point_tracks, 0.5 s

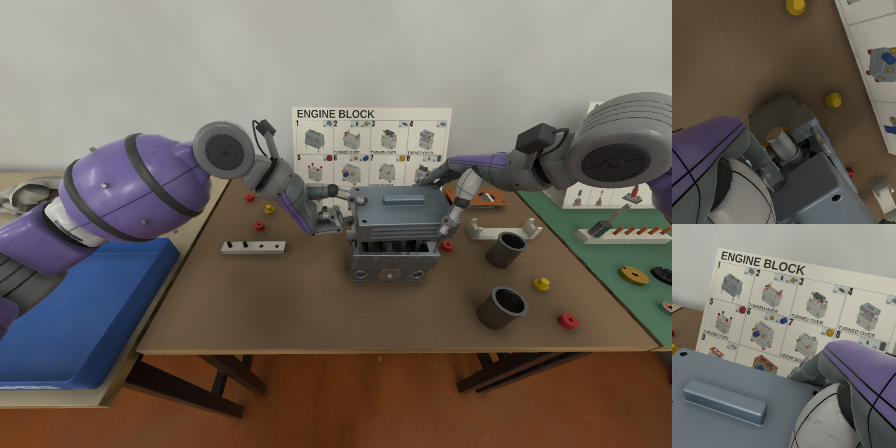R 170 -31 407, -46 65 60, -6 -70 71, 96, tips 15 -12 123, 21 110 123, 4 105 125, -12 105 121. L 38 -25 399, 99 4 13, 12 -72 -69, 13, tips 15 -28 124, 15 -67 125, 6 -45 62, -10 -43 55. Base. Head 0 45. Camera 1264, 0 -71 -71
0: (486.0, 149.8, 0.334)
1: (441.8, 229.0, 0.365)
2: (418.4, 187.2, 0.448)
3: (0.015, -0.012, 0.123)
4: (0.021, 0.110, 0.123)
5: (0.004, 0.105, 0.125)
6: (-0.012, 0.105, 0.121)
10: (287.6, 205.5, 0.384)
11: (357.9, 201.7, 0.388)
12: (354.5, 215.9, 0.410)
13: (0.015, -0.028, 0.124)
14: (0.015, -0.067, 0.125)
15: (0.006, -0.045, 0.062)
16: (-0.010, -0.043, 0.055)
base: (0.000, 0.000, 0.000)
head: (0.000, 0.785)

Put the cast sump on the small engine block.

0: (486.0, 149.5, 0.335)
1: (439.3, 226.7, 0.368)
2: (419.9, 187.6, 0.448)
3: (0.015, 0.003, 0.127)
4: (0.019, 0.097, 0.127)
5: (0.004, 0.101, 0.126)
6: (-0.012, 0.100, 0.122)
10: (289.1, 198.2, 0.393)
11: (357.5, 199.9, 0.397)
12: (355.4, 208.6, 0.410)
13: (0.017, -0.041, 0.121)
14: (0.018, -0.048, 0.119)
16: (-0.010, -0.042, 0.056)
head: (0.000, 0.783)
